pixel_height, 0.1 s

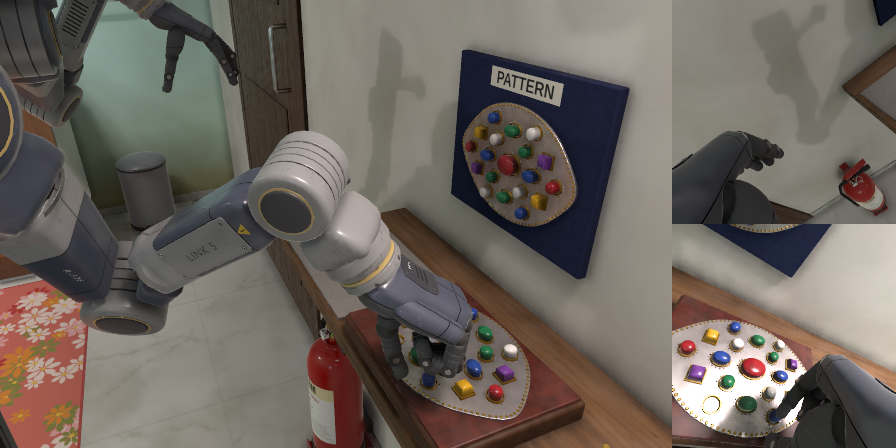R 71 370 384, -4 100 1, 100 4 2, 7, tips 15 29 125, 16 59 124, 7 44 74, -10 40 66, -21 39 60. L -252 193 925, 0 100 0, -93 0 -37, 96, tips 15 12 123, 21 -106 124, 4 -106 125, -13 -107 122, -28 -104 102. Base. Camera 424, -2 47 88, 100 4 0

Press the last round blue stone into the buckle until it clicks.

R413378037499500505504t500501500i498510504m500499500r500500500l499500499 L200081232500500500500 B500500500
